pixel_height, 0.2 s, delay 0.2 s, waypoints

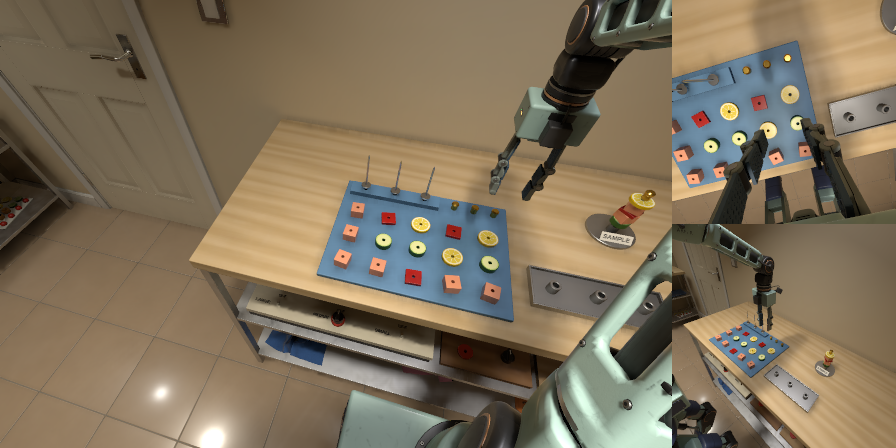R 345 445 453, 0 100 0, 96 0 -27, 50. Base. Camera 659, 0 78 63, 100 0 0

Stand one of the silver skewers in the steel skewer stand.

R465166192501502500480 B501500500
